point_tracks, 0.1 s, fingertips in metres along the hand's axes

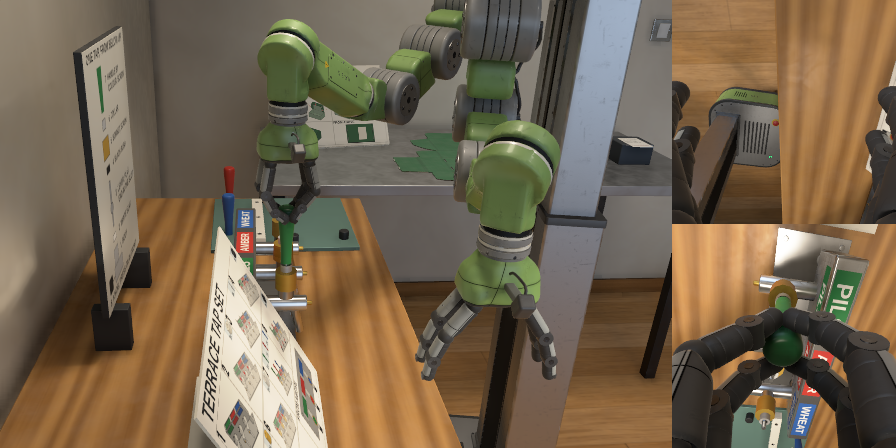R -80 -20 1059, -5 92 39, -96 7 -28, 0, tips 19 -7 145, 18 6 146, -18 6 145, -18 -8 145. L 183 168 803, -4 92 39, -100 -1 -8, 126, tips 18 74 147, 18 -74 147, -18 -74 147, -18 74 147. Base. Camera 648, 4 -92 -39
0: (286.6, 138.9, 1.011)
1: (291.4, 210.5, 1.061)
2: (279.3, 211.3, 1.056)
3 thumb: (0.019, -0.007, 0.145)
4 index: (0.018, 0.006, 0.146)
5 middle: (-0.018, 0.006, 0.145)
6 ring: (-0.018, -0.008, 0.145)
10: (498.0, 272.7, 0.756)
11: (425.5, 360.3, 0.797)
12: (542.1, 359.6, 0.809)
13 thumb: (0.018, 0.074, 0.147)
14 index: (0.018, -0.074, 0.147)
15 middle: (-0.018, -0.074, 0.147)
16 ring: (-0.018, 0.074, 0.147)
base: (0.000, 0.000, 0.000)

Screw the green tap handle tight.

0: (286.7, 138.4, 1.010)
1: (297.9, 209.5, 1.064)
2: (273.0, 211.5, 1.051)
3 thumb: (0.018, -0.019, 0.147)
4 index: (0.018, 0.020, 0.147)
5 middle: (-0.018, 0.020, 0.146)
6 ring: (-0.018, -0.019, 0.146)
10: (498.2, 272.7, 0.756)
11: (425.7, 360.3, 0.797)
12: (542.3, 359.7, 0.809)
